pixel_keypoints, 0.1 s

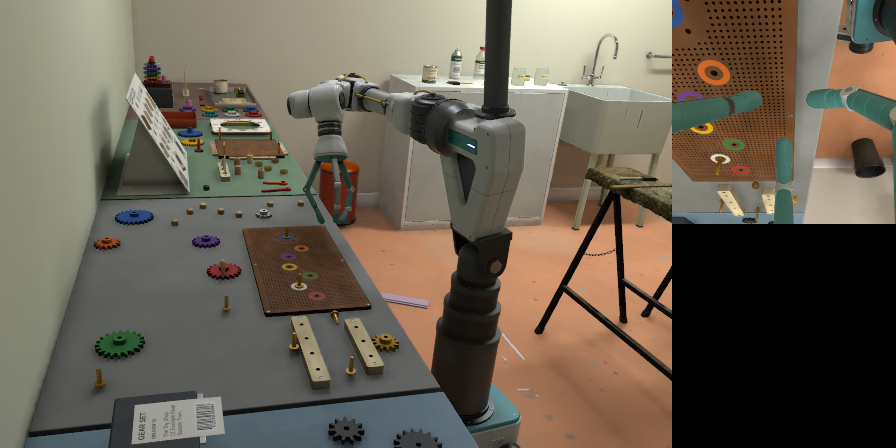R -7 -13 1494, 4 100 -6, 95 -5 -29, 43, tips 0 -28 199, 25 14 199, -24 14 200. Base. Camera 625, 6 -93 -37

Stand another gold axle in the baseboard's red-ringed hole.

R494418502482492502509490501t500500500i500500500m500500500 B503508500
